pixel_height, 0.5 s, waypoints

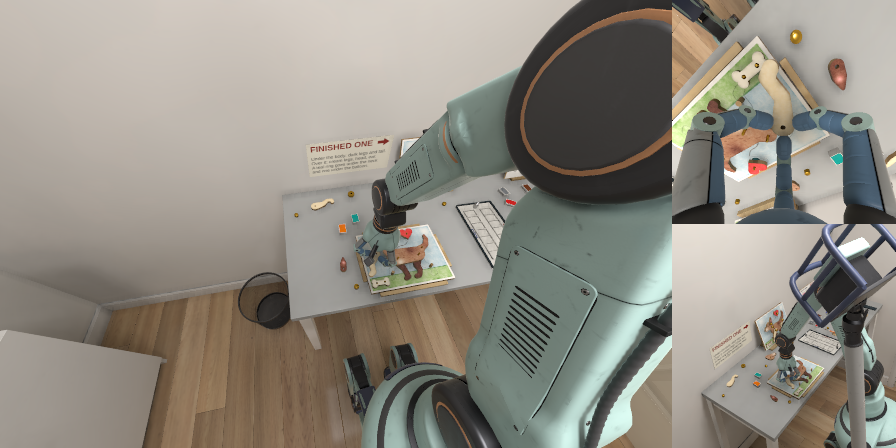R 115 593 316, -1 100 0, -55 -1 84, 23, tips 0 -22 133, 17 9 133, -16 9 132. Base. Camera 665, 0 81 58, 100 0 0

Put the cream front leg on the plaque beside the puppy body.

R398253056500514499486t500503498i498496498m502499499 B500500500
